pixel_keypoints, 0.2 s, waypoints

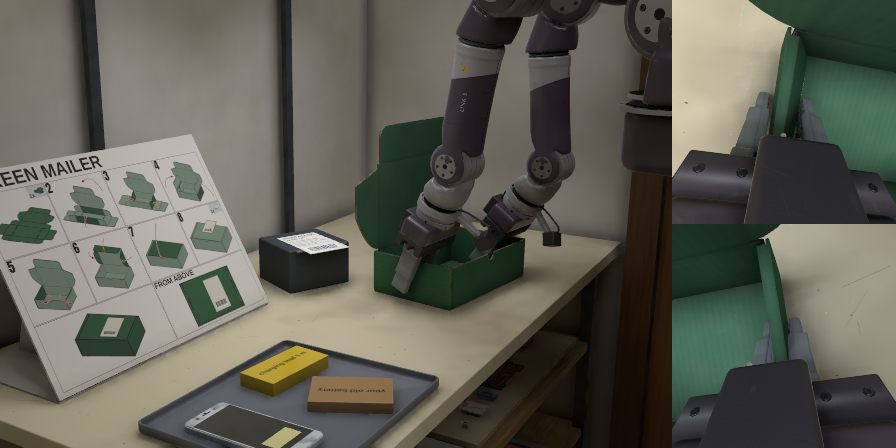R 267 59 1534, -43 71 56, 65 -19 74, 13. L 120 91 1367, -28 82 50, 66 -21 72, 32. Base. Camera 455, 0 -97 -24

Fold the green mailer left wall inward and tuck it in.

R679483502640554505647550500 L596490500579576498562586500 B500500500
